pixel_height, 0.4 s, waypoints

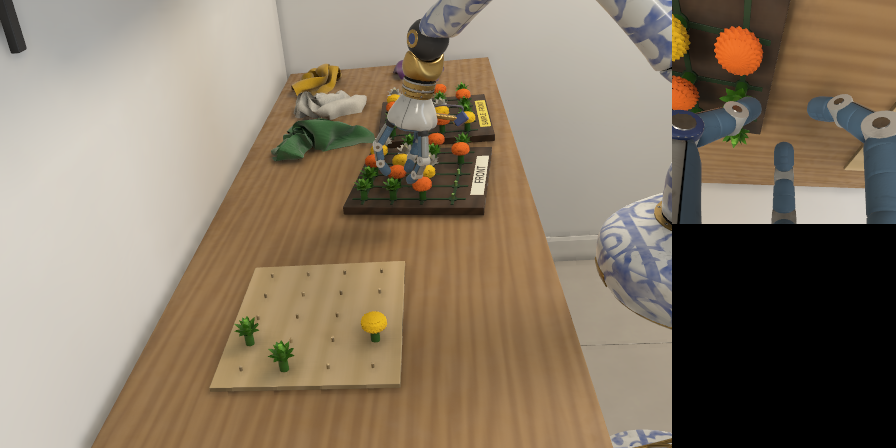R 64 558 1295, -25 97 0, -48 -13 -87, 43, tips 0 -29 147, 26 15 146, -25 15 147. Base. Camera 663, -5 45 89, 99 11 0

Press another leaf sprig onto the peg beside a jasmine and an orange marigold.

R357202105500497506500t500500500i500500500m500500500 B500500500
